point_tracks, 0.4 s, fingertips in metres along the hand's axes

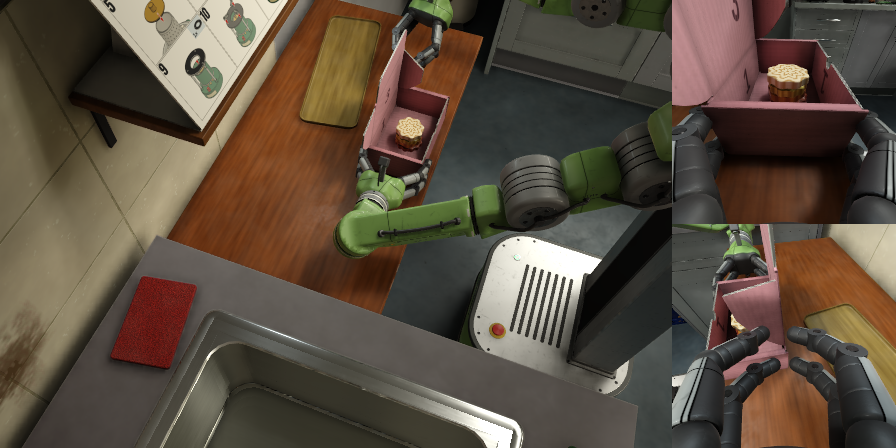R 153 -354 1271, -45 89 7, -85 -45 27, 16, tips 18 -21 148, 18 11 144, -18 13 146, -18 -12 145. L 124 -130 1235, 34 -59 73, 93 31 -19, 114, tips 19 66 147, 18 -64 147, -18 -65 148, -18 65 148. Base. Camera 1831, 0 -53 -85
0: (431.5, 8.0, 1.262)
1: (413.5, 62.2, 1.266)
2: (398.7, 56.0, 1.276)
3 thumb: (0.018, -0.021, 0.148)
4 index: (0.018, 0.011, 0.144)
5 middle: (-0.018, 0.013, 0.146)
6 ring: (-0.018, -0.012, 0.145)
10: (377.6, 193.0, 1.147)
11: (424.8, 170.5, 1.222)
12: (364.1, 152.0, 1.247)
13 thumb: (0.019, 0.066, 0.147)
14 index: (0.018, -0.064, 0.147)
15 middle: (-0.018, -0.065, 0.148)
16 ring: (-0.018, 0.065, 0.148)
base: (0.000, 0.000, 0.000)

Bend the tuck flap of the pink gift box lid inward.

0: (438.8, 16.8, 1.313)
1: (434.5, 71.5, 1.299)
2: (399.6, 59.2, 1.319)
3 thumb: (0.018, -0.042, 0.147)
4 index: (0.018, 0.042, 0.147)
5 middle: (-0.018, 0.041, 0.147)
6 ring: (-0.018, -0.041, 0.147)
10: (377.6, 192.7, 1.148)
11: (421.4, 169.2, 1.224)
12: (367.4, 152.8, 1.246)
13 thumb: (0.019, 0.041, 0.151)
14 index: (0.017, -0.018, 0.148)
15 middle: (-0.019, -0.026, 0.149)
16 ring: (-0.019, 0.026, 0.150)
